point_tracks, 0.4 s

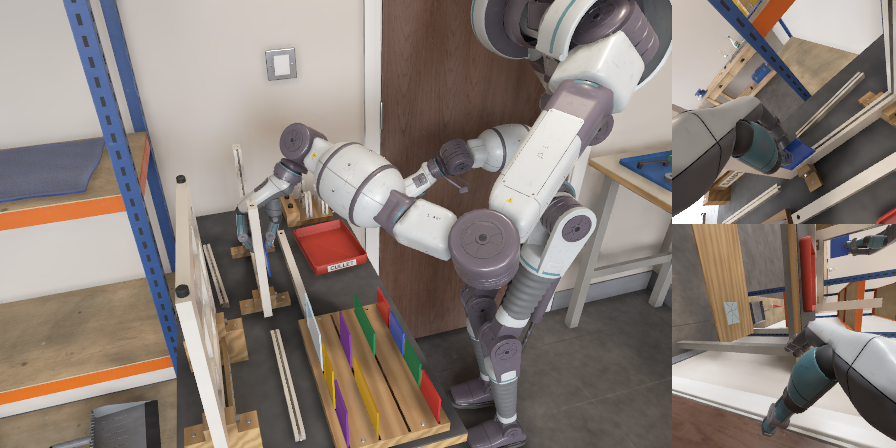R 189 -75 1615, -42 29 86, -78 37 -51, 119, tips 21 -14 152, 30 130 154, 6 130 154. L -167 45 1149, 8 92 38, 97 -15 17, 0, tips 23 -50 153, 31 -69 152, 5 -68 154. Base. Camera 774, -4 -85 -53
0: (413.3, 186.9, 1.512)
1: (407.9, 192.9, 1.650)
2: (377.2, 207.5, 1.579)
3: (0.021, -0.014, 0.152)
4: (0.030, 0.130, 0.154)
5: (0.006, 0.130, 0.154)
10: (255.7, 193.6, 1.103)
11: (267.3, 241.6, 1.151)
12: (258.7, 243.0, 1.147)
13: (0.023, -0.050, 0.153)
14: (0.031, -0.069, 0.152)
15: (0.005, -0.068, 0.154)
base: (0.000, 0.000, 0.000)

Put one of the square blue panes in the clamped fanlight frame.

0: (413.4, 186.8, 1.512)
1: (407.9, 192.8, 1.650)
2: (377.2, 207.4, 1.579)
5: (0.006, 0.130, 0.155)
10: (250.1, 203.5, 1.107)
11: (261.4, 250.9, 1.155)
12: (252.8, 252.2, 1.152)
13: (0.026, -0.074, 0.143)
14: (0.030, -0.055, 0.146)
15: (0.006, -0.058, 0.149)
